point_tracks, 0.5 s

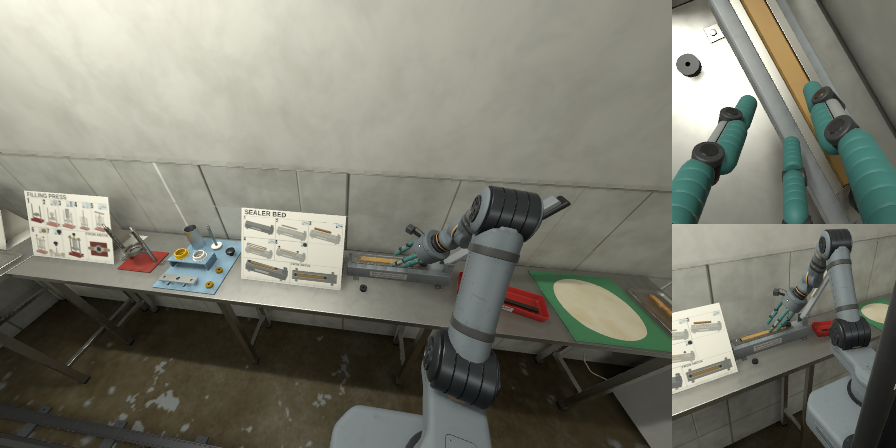R 245 143 868, -39 41 82, -5 -90 42, 48. Camera 775, 0 -78 -63
0: (420.2, 250.4, 0.769)
1: (399.8, 268.5, 0.853)
2: (396.8, 251.5, 0.882)

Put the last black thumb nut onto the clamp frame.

0: (407.2, 251.4, 0.763)
1: (393.0, 268.1, 0.859)
2: (379.1, 257.8, 0.854)
